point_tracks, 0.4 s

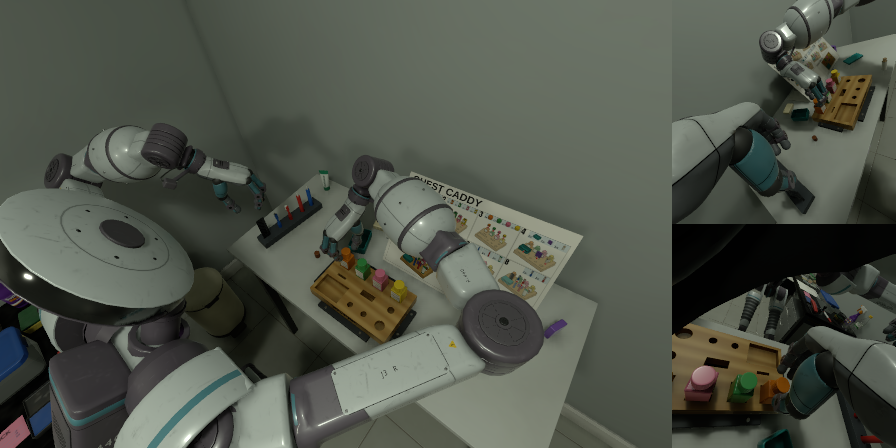R 29 76 897, 12 65 75, -88 42 -22, 36, tips 22 30 153, 33 86 155, 9 86 154. L -260 -56 876, 14 66 74, -96 28 -7, 38, tips 22 -29 153, 33 -87 155, 9 -87 155. Camera 1634, -13 -65 -74
0: (340.5, 222.3, 0.807)
1: (353.0, 244.3, 0.903)
2: (336.7, 252.6, 0.891)
3: (0.022, 0.030, 0.153)
4: (0.033, 0.086, 0.155)
5: (0.009, 0.086, 0.154)
10: (229.1, 171.5, 0.787)
11: (235.7, 206.6, 0.874)
12: (255.3, 201.1, 0.878)
13: (0.022, -0.029, 0.153)
14: (0.033, -0.087, 0.155)
15: (0.009, -0.087, 0.155)

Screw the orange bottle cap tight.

0: (339.9, 221.4, 0.808)
1: (347.3, 240.7, 0.914)
2: (341.4, 255.4, 0.882)
10: (229.0, 171.4, 0.787)
11: (235.7, 206.5, 0.874)
12: (255.1, 201.1, 0.878)
15: (0.009, -0.088, 0.155)
